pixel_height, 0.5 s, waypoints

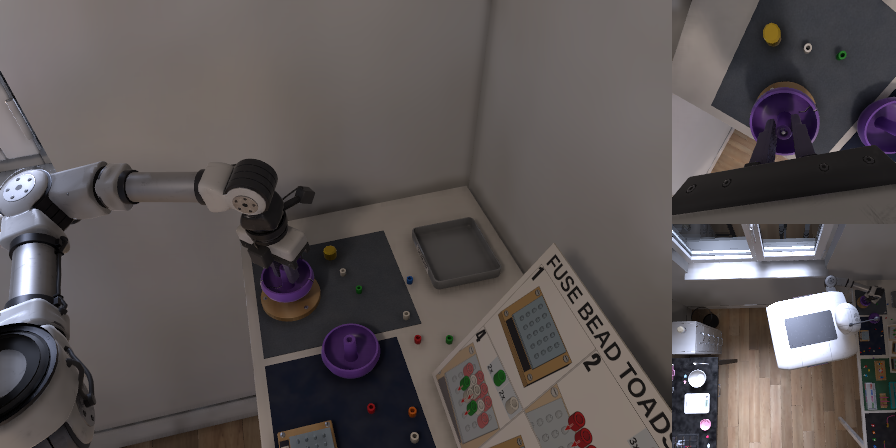R -143 694 623, 8 99 13, 84 0 -54, 21. Base. Camera 764, -5 68 73, 100 8 0

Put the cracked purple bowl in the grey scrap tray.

R283245135500499500494 B500500500
